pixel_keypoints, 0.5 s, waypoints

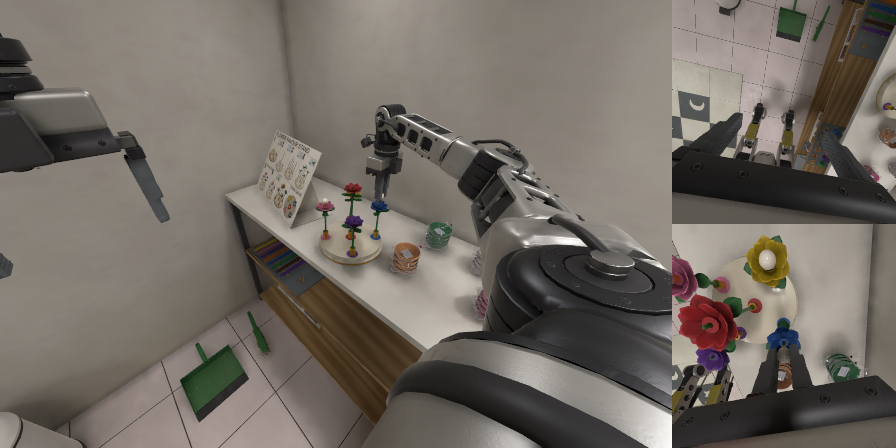R 135 -91 675, 0 82 57, 68 -42 60, 16. L -247 8 224, 0 82 57, 71 -41 58, 110. Base. Head -45 35. Camera 505, 0 -82 -57

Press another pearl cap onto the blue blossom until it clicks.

R547400511541460517545457503 B500500500
